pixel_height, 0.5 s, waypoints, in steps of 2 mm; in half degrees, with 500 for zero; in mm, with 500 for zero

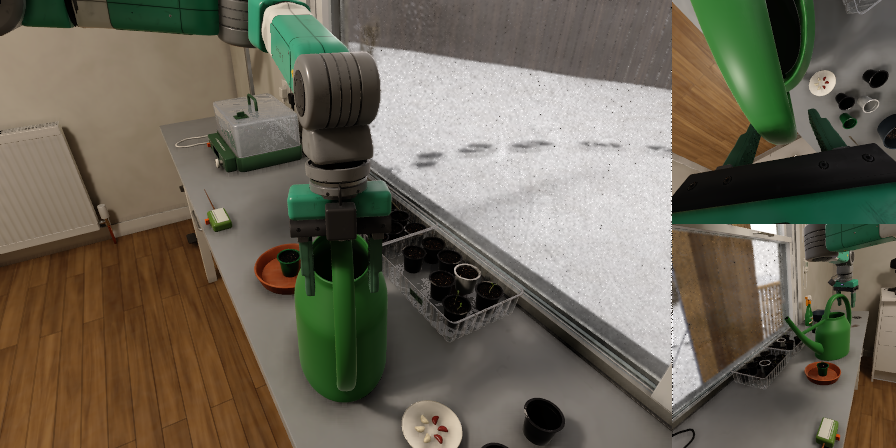R -2 336 388, 1 99 -16, 100 0 5, 66. Camera 1375, -2 54 84, 100 3 0

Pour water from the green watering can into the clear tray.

R341267529499500499500
